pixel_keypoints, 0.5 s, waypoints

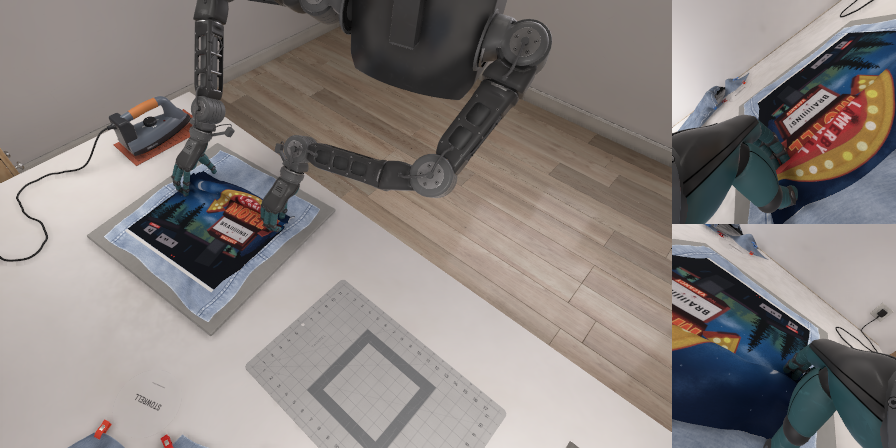R -420 -129 1348, -2 65 76, -61 59 -53, 96, tips 15 -15 122, 21 102 125, 4 99 126, -12 101 123. L -168 -13 1253, -1 65 76, 61 -60 52, 26, tips 14 -27 124, 22 -68 125, 4 -68 125, -12 -68 121. Base. Camera 986, 1 -64 -77

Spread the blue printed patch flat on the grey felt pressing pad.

R354391502377422502348452502t501502501i500504498m500511499r500506498 L437449503444489499438498507t502485496i499509498m501504499r500505500 B500500500
